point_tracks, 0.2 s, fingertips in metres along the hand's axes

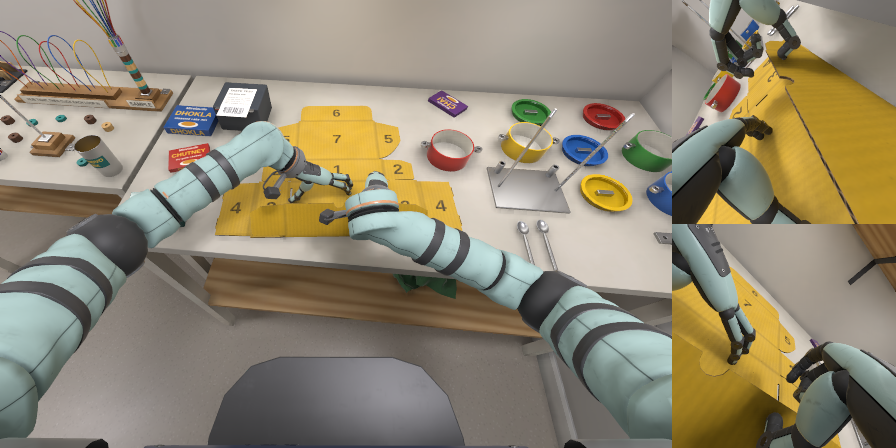R 76 -49 624, 6 31 95, 24 -93 29, 24, tips 12 15 89, 13 66 92, 6 37 62. L -37 -61 689, 0 52 85, -98 16 -10, 81, tips 12 28 92, 16 -107 92, 2 -111 90. Base. Head 0 52. Camera 551, 0 -53 -85
0: (374.6, 173.7, 0.511)
1: (368.4, 209.6, 0.618)
2: (372.7, 191.1, 0.631)
3 thumb: (0.012, 0.015, 0.089)
4 index: (0.013, 0.066, 0.092)
5 middle: (0.006, 0.037, 0.062)
10: (316.9, 161.7, 0.586)
11: (298.2, 200.6, 0.684)
12: (340.3, 194.1, 0.694)
13 thumb: (0.012, 0.028, 0.092)
14 index: (0.016, -0.107, 0.092)
15 middle: (0.002, -0.111, 0.090)
base: (0.000, 0.000, 0.000)
head: (0.001, 0.906)

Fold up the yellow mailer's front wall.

0: (371.5, 181.0, 0.491)
1: (365.8, 215.4, 0.599)
2: (368.7, 195.7, 0.612)
3 thumb: (0.013, 0.014, 0.090)
4 index: (0.013, 0.066, 0.091)
10: (317.2, 165.1, 0.595)
11: (297.9, 203.1, 0.691)
12: (339.6, 197.3, 0.702)
13 thumb: (0.013, 0.017, 0.098)
14 index: (0.018, -0.098, 0.097)
15 middle: (0.003, -0.106, 0.093)
